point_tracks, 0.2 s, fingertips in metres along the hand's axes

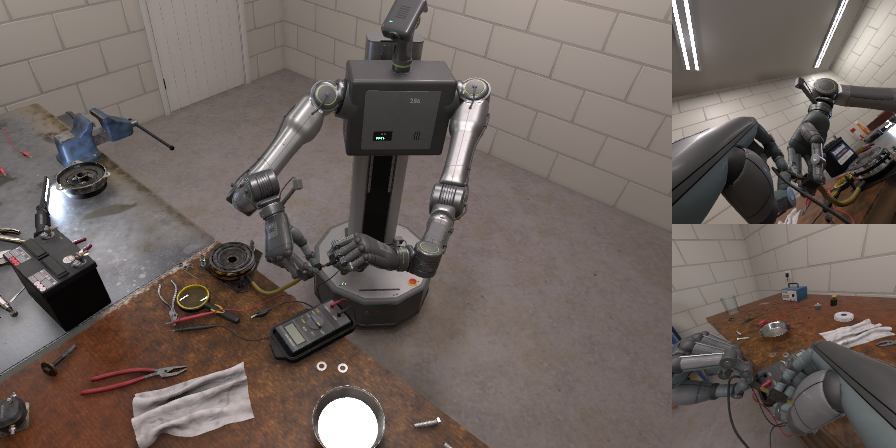R -60 110 1165, 63 64 43, -18 67 -72, 11, tips 17 42 148, 28 70 149, 8 71 150, -12 52 66, -26 50 60. L -14 101 1136, -89 44 13, 42 66 62, 0, tips 21 -44 128, 23 -63 130, 8 -54 75, -12 -51 67, -26 -50 61. Camera 1843, 4 -75 -66
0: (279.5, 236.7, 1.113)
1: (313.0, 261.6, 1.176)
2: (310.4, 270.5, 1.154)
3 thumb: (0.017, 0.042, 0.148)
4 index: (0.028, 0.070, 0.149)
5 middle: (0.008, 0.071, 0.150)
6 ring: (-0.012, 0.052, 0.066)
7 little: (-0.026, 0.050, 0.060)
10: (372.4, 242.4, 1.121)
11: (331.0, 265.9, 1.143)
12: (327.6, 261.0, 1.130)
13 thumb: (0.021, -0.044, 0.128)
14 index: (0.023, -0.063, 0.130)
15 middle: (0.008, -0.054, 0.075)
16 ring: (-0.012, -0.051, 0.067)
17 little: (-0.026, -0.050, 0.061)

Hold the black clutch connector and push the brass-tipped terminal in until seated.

0: (279.5, 236.6, 1.113)
1: (312.6, 263.0, 1.173)
2: (310.9, 268.8, 1.158)
3 thumb: (0.021, 0.071, 0.136)
4 index: (0.026, 0.058, 0.144)
5 middle: (0.006, 0.054, 0.142)
10: (372.5, 242.4, 1.121)
11: (331.2, 266.0, 1.143)
12: (327.8, 261.1, 1.130)
13 thumb: (0.024, -0.066, 0.114)
14 index: (0.026, -0.044, 0.116)
15 middle: (0.008, -0.053, 0.075)
17 little: (-0.025, -0.050, 0.061)
